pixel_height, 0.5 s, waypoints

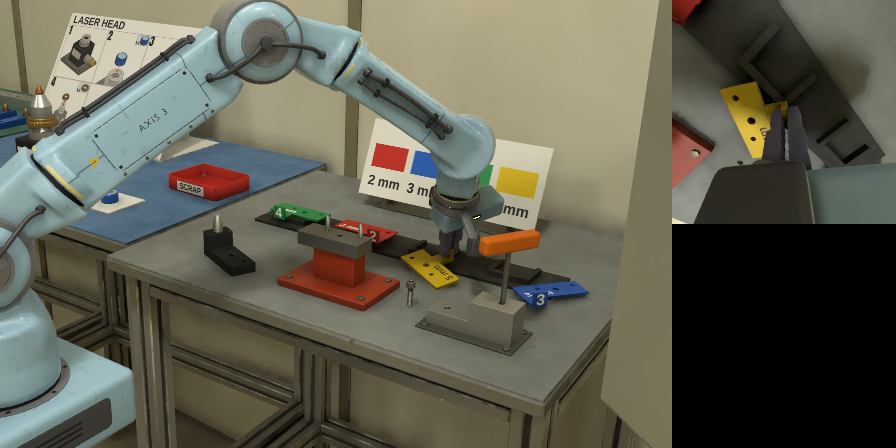R 179 485 1201, -1 93 37, 89 -17 43, 4. Base. Camera 522, 1 35 94, 100 -2 0

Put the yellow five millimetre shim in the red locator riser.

R437218087489541499496
